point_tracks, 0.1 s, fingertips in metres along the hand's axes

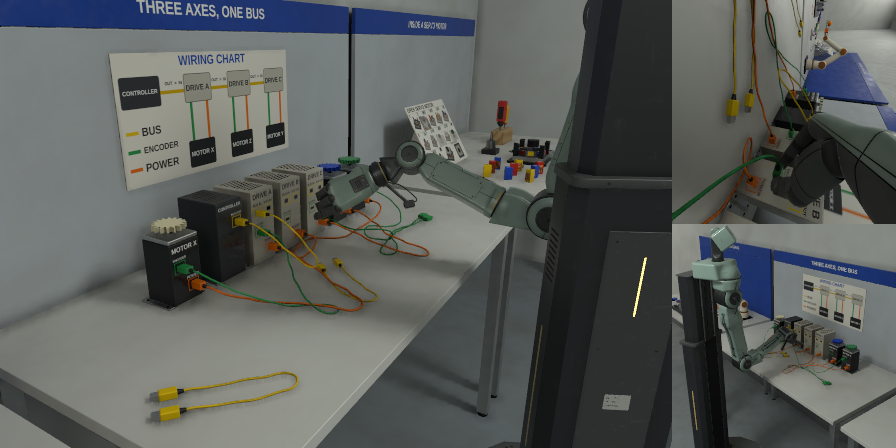R -33 -27 1348, -61 36 71, -67 26 -70, 6, tips 19 37 149, 21 71 151, 8 55 76, -14 52 68. Base. Camera 521, 0 -95 -32
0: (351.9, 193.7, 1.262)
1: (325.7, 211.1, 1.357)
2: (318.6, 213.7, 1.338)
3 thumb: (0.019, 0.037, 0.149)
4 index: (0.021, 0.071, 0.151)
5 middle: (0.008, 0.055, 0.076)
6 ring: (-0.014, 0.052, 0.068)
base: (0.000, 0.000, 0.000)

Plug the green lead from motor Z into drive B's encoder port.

0: (341.7, 195.5, 1.273)
1: (311.8, 214.3, 1.356)
2: (307.1, 216.4, 1.340)
3 thumb: (0.022, 0.057, 0.143)
4 index: (0.024, 0.052, 0.144)
5 middle: (0.008, 0.054, 0.076)
